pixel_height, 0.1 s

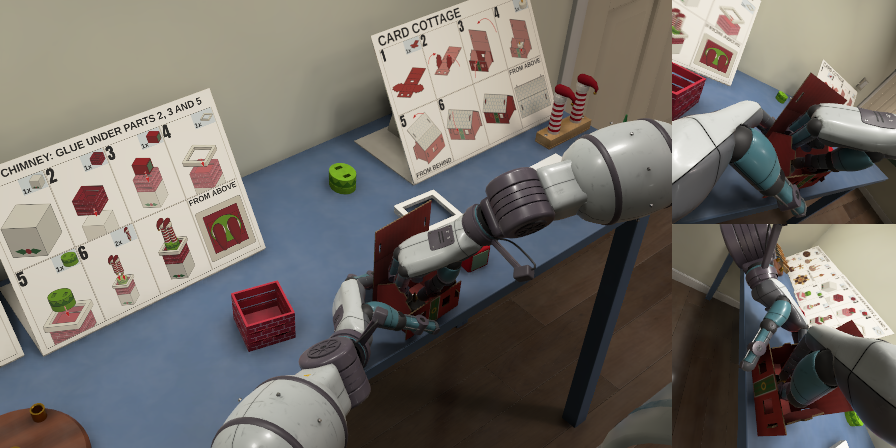R 136 980 990, -10 96 25, -99 -8 -8, 0, tips 22 45 153, 24 73 155, 9 54 92. L 113 982 972, 76 41 51, 56 0 -83, 113, tips 21 10 153, 30 -122 156, 6 -126 155. Base. Camera 1021, 0 64 77, 100 0 0

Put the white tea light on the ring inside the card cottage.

R415291041500500500501t500500500i501495500m500500501 L399300039500500500499t500500500i500495498m500500500 B500500500
